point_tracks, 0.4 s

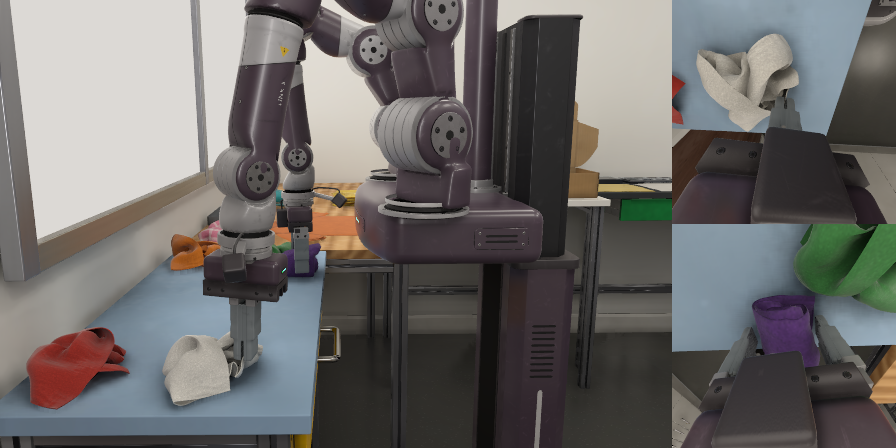R -77 80 1205, 2 98 19, -14 -18 97, 84. L -116 158 724, -4 98 20, 98 7 -17, 2. Base. Camera 1136, -1 -98 -19
0: (297.5, 204.9, 1.183)
1: (301.2, 266.8, 1.155)
2: (297.2, 254.7, 1.256)
10: (245.3, 256.0, 0.700)
11: (253.1, 347.5, 0.722)
12: (236.7, 345.6, 0.726)
base: (0.000, 0.000, 0.000)

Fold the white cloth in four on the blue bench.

0: (297.1, 185.1, 1.174)
1: (300.9, 246.9, 1.147)
2: (296.9, 236.3, 1.248)
10: (244.1, 223.6, 0.693)
11: (252.4, 317.1, 0.714)
12: (235.1, 315.3, 0.718)
